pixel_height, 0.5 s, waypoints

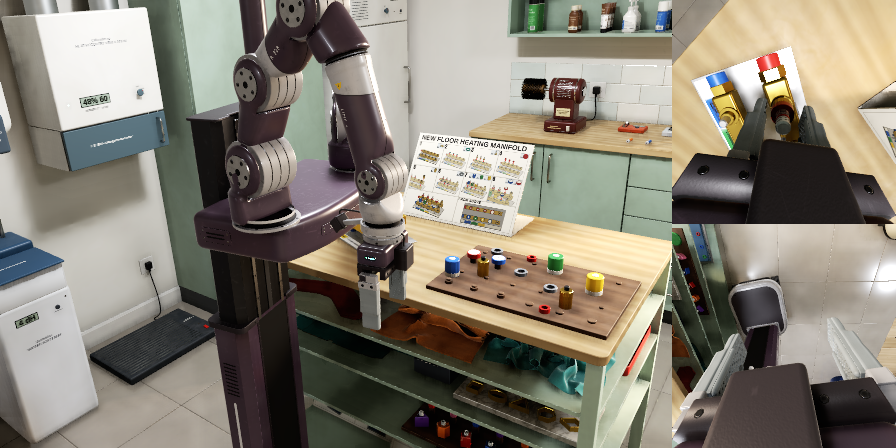R 53 489 856, 0 100 0, -48 0 -88, 94. L 23 624 1982, 0 98 22, 100 0 1, 38. Base. Camera 759, -2 37 93, 100 6 0

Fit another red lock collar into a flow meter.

R385305269500500500500 L354170170500500500500 B501500500
